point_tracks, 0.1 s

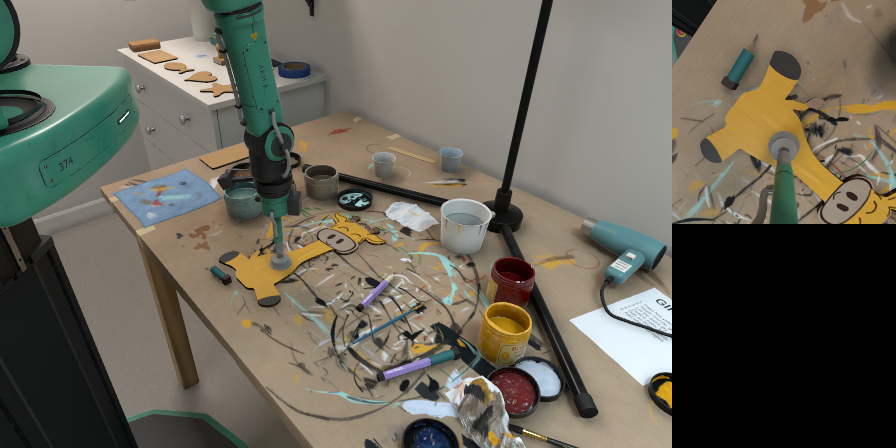R -110 81 971, 1 82 57, 10 -57 82, 40. Camera 620, 0 -82 -57
0: (275.3, 213.6, 0.902)
1: (276.9, 273.3, 0.946)
2: (282.7, 254.3, 0.995)

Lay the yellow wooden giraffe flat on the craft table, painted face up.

0: (274.4, 208.7, 0.895)
1: (276.1, 269.1, 0.938)
2: (282.0, 250.1, 0.987)
